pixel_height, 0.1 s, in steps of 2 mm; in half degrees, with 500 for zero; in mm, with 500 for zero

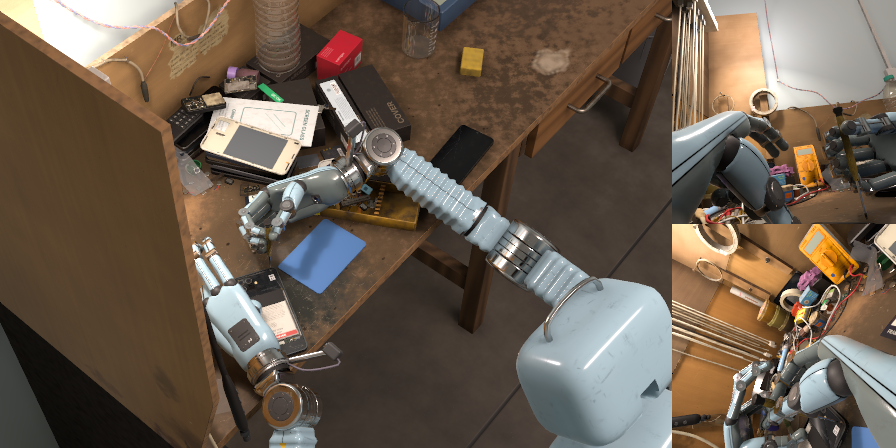R -104 1284 976, -13 -13 -98, -95 31 8, 4, tips 17 76 127, 24 94 124, 7 100 128, -11 108 123, -28 111 106. L -161 1323 919, -11 60 80, 60 68 -43, 108, tips 15 -30 126, 25 -155 128, 6 -155 127, -9 -63 72, -21 -61 62. Camera 2145, 0 79 61, 100 0 0

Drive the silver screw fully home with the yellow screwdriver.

R266233430500501500496t502507498i499492497m501500500r500500500l500499500 L229277410500500500500t499502500r500500500l501500500
